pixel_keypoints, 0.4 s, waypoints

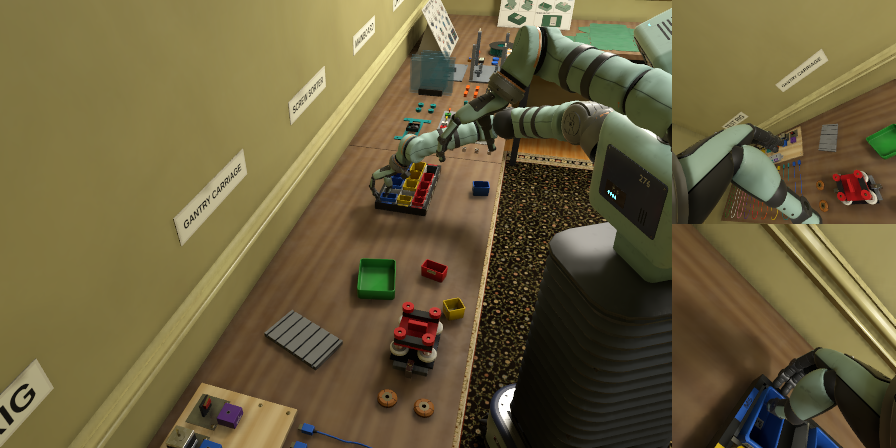R 149 -96 1710, 5 82 57, -93 -18 33, 13, tips 12 27 104, 20 53 105, 5 53 104. L 241 -136 962, 5 81 59, 98 -15 13, 81, tips 13 10 103, 18 -89 104, 3 -90 105. Base. Camera 985, -4 -80 -59

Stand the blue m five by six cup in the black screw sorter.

R545397487551448486538445488t501498500i500501500m500501501 L635296500654383500603394500 B500500500
